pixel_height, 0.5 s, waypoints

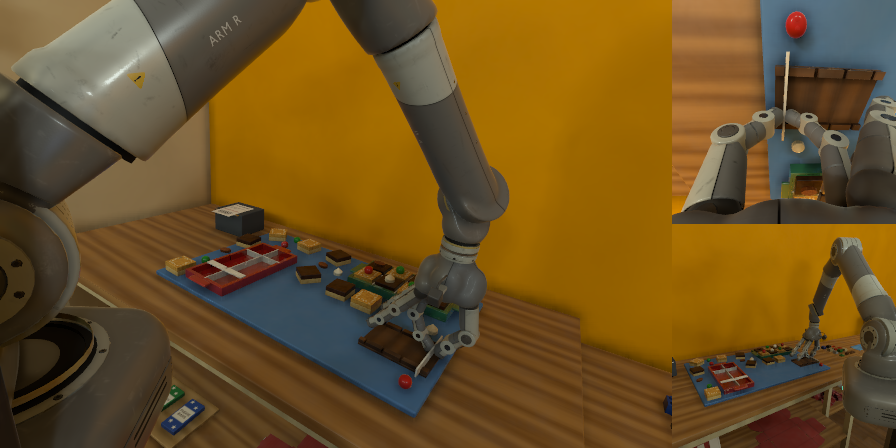R 214 397 554, -3 100 2, -81 -4 58, 0, tips 0 -12 176, 30 116 165, 0 10 177, -30 119 162. Base. Camera 437, 3 32 95, 100 -9 0

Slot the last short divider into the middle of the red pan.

R435339046500500500501t500506498i500497503m500493498r500487508 B500500500
